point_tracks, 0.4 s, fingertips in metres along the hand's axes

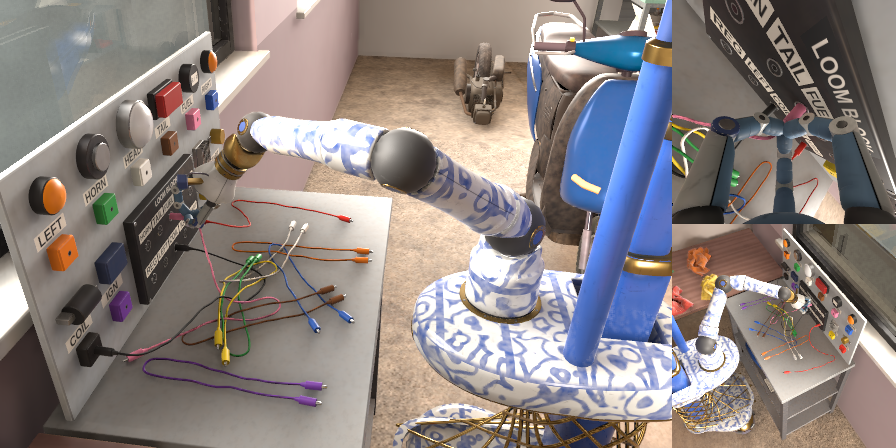R -303 -13 1186, -64 61 47, -21 -72 66, 0, tips 0 -7 133, 6 4 130, -7 5 134. Base. Camera 742, 1 -86 -51
0: (217.7, 178.0, 1.130)
1: (185.6, 220.1, 1.179)
2: (185.2, 213.1, 1.192)
3 thumb: (0.000, -0.007, 0.133)
4 index: (0.006, 0.004, 0.130)
5 middle: (-0.007, 0.005, 0.134)
base: (0.000, 0.000, 0.000)

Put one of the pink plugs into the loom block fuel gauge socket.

0: (209.5, 177.8, 1.131)
1: (177.5, 221.2, 1.177)
2: (177.1, 211.0, 1.196)
3 thumb: (0.000, 0.010, 0.119)
4 index: (-0.009, -0.005, 0.116)
5 middle: (0.015, -0.008, 0.113)
